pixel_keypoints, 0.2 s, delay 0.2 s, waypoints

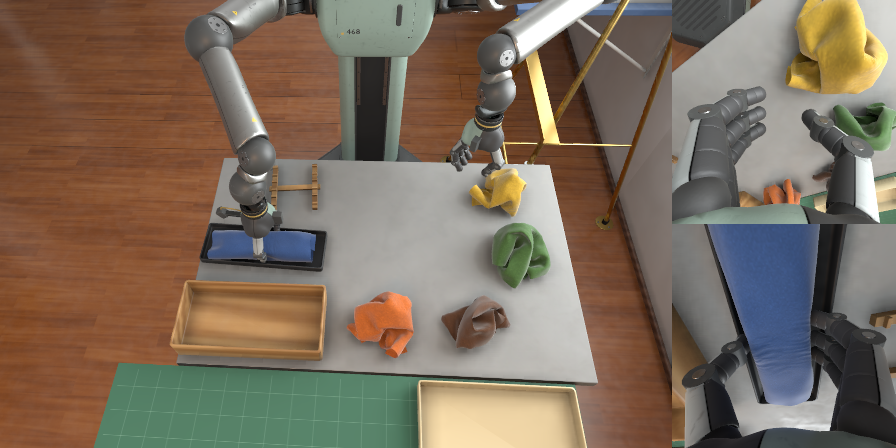R -175 43 1232, 4 52 86, 8 -86 51, 61, tips 0 -44 145, 23 33 147, 0 34 146, -23 36 146. L 340 -144 1215, 5 55 84, 79 49 -37, 39, tips 0 29 145, 23 -28 147, 0 -28 147, -23 -28 147. Base. Camera 1870, -4 -54 -84

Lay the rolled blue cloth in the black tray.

R422489507428544510431509503t500527495i500486497m500486497r500484497 L647360500647418501628404499t500500500i500501500m500501500r500500500 B500501500
